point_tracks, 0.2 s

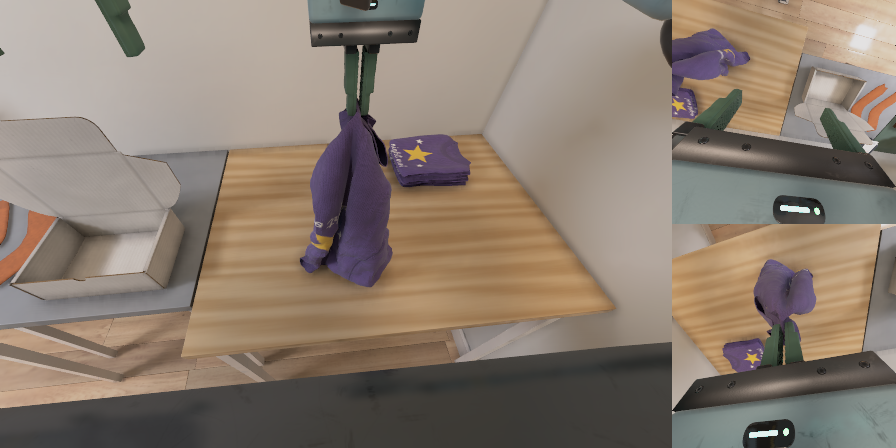R 28 -158 344, 1 62 78, -100 8 -5, 5. L -237 -155 221, 0 62 79, -100 7 -5, 110. Base. Head -5 52. Camera 551, 0 -62 -79
0: (363.9, -21.1, 0.251)
1: (366.2, 101.9, 0.345)
2: (347.0, 102.9, 0.344)
10: (-158.6, -252.6, 0.126)
11: (-29.8, 41.4, 0.218)
12: (133.0, 36.2, 0.225)
base: (0.000, 0.000, 0.000)
head: (-0.088, 0.907)

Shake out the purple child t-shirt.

0: (364.4, -64.2, 0.227)
1: (367.5, 80.3, 0.322)
2: (345.6, 81.4, 0.320)
10: (-159.5, -253.1, 0.126)
11: (-30.1, 41.4, 0.217)
12: (132.8, 36.1, 0.224)
